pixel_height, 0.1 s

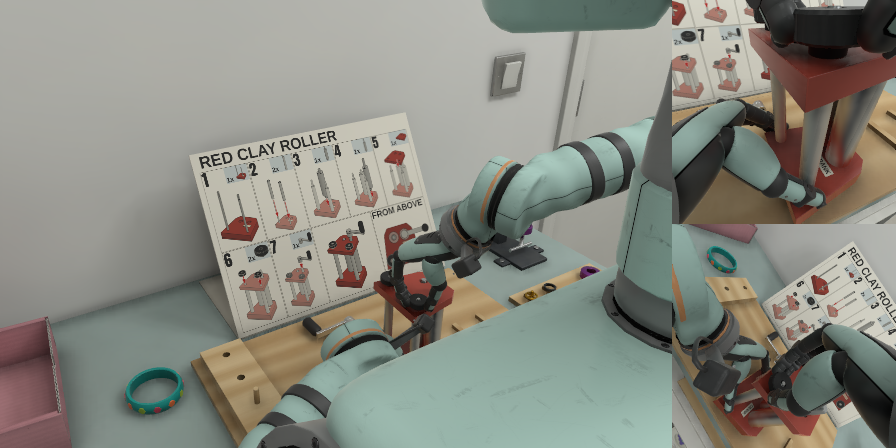R 102 456 628, 0 100 0, -76 0 65, 17, tips 6 23 103, 16 50 104, 4 56 105. L 88 578 665, 59 74 33, 51 -2 -86, 76, tips 16 5 104, 20 -81 107, 6 -84 107. Base. Camera 614, 0 48 88, 100 0 0

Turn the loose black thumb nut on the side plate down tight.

R416299159500501499485t506510498i500495498m500495499 L396356033501499502485t494454496i498518502m499517499 B500500500
